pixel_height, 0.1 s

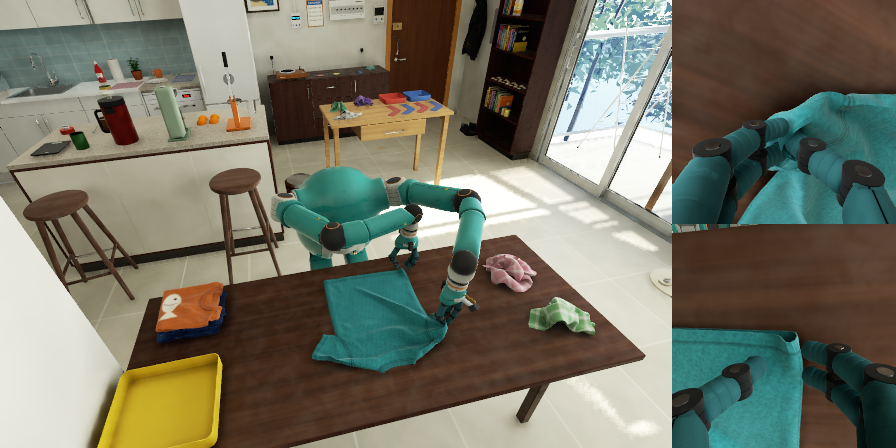R 218 913 1005, -9 100 -2, 98 9 20, 27, tips 0 -22 145, 12 22 146, -12 22 146. L 306 887 716, -9 100 -1, -83 -8 -55, 0, tips 0 9 146, 12 -4 147, -12 -3 148. Base. Camera 959, -3 58 82, 100 5 0

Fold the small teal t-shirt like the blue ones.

R401264043500500500499t500500500i500500500m500500500 L444318072t500486493i500509496m500512494 B500500500
